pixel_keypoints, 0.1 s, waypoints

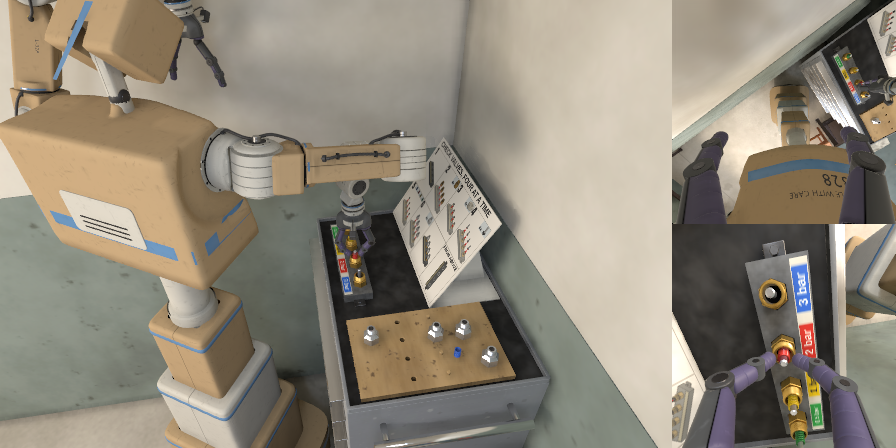R 53 77 1284, 6 78 63, -99 -1 10, 18, tips 0 -17 146, 0 17 146. L -341 -358 1123, 6 78 63, 91 22 -36, 126, tips 0 75 146, 0 -74 147. Base. Camera 941, -6 -78 -63

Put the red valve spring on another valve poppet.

R516490500526540500510539501t500495500i500505500 L348205501385286501338276501 B500500501
